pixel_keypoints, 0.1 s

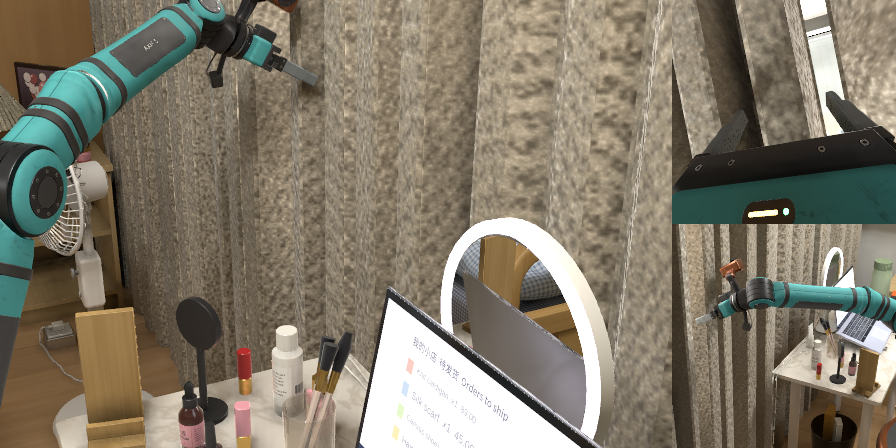R -74 -289 1698, 78 34 53, -42 -34 84, 110. Camera 1545, 0 -93 -37

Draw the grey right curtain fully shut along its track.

R387223487453277487428257488
